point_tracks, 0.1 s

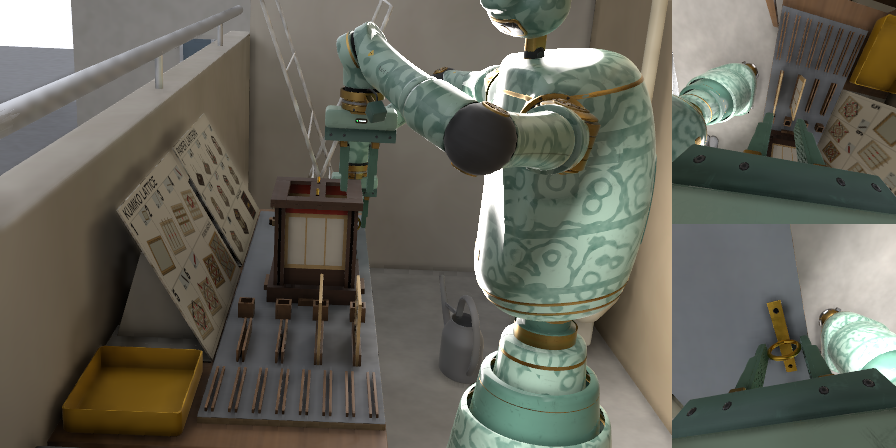R 40 -5 2015, -5 95 31, 100 5 1, 45. L 34 -65 1308, -5 95 31, -100 -5 -1, 30. Base. Camera 1415, 4 -95 -31
0: (353.7, 174.1, 1.978)
1: (338.0, 220.4, 2.014)
2: (364.2, 221.6, 2.015)
10: (360.5, 108.5, 1.270)
11: (340.5, 181.7, 1.308)
12: (371.7, 183.3, 1.308)
base: (0.000, 0.000, 0.000)

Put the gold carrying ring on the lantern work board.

0: (353.3, 175.5, 1.978)
1: (334.2, 221.6, 2.015)
2: (367.2, 223.1, 2.016)
10: (360.4, 108.4, 1.270)
11: (340.3, 181.7, 1.307)
12: (371.6, 183.2, 1.308)
